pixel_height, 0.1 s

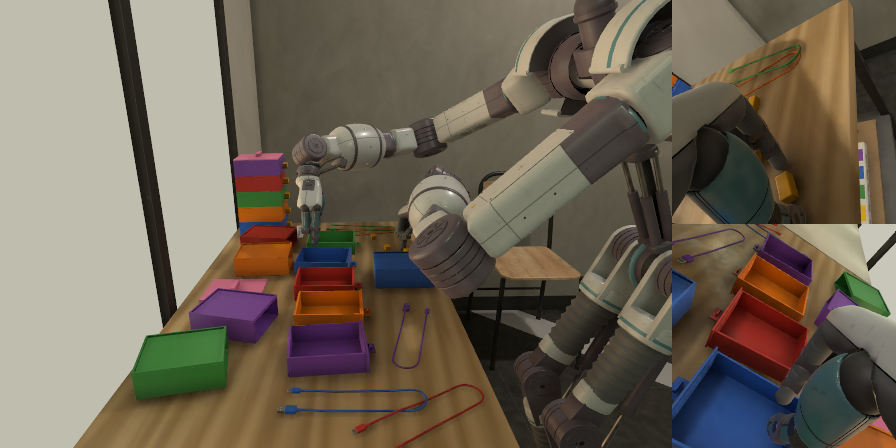R -71 413 1177, 2 100 0, -11 1 -99, 3, tips 21 41 153, 24 75 155, 9 54 93. L 211 488 1270, -12 99 -3, 46 3 -89, 24, tips 21 -27 153, 22 -89 155, 9 -54 93. Base. Camera 509, -1 31 95, 100 3 0

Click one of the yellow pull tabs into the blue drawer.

R313244071500500500499t500500501i500500500m499500500 L409246022500500500493t501495500i501506500m500500500 B500500500
